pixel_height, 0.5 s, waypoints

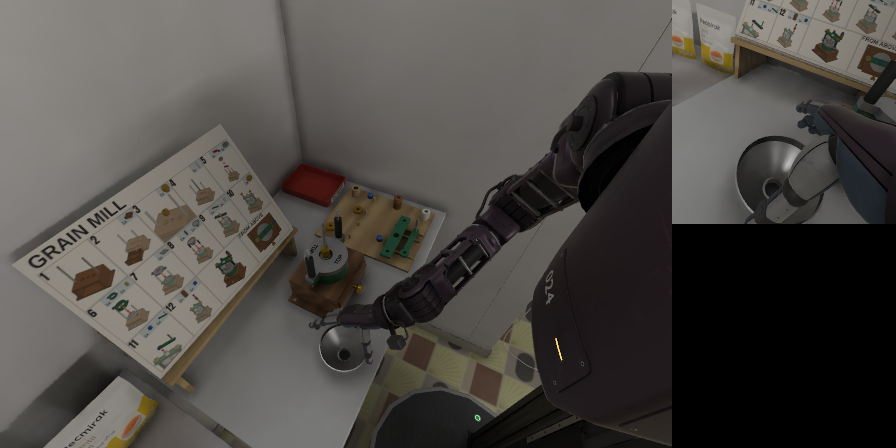R -10 664 262, -27 90 -35, -87 -7 49, 81, tips 13 -17 101, 22 116 86, 3 109 100, -13 109 94, -18 32 46. Base. Camera 742, -3 74 67, 100 4 0

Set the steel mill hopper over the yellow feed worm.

R343348067500500500500t500500500m500500500r500500500l500500500 B500500500
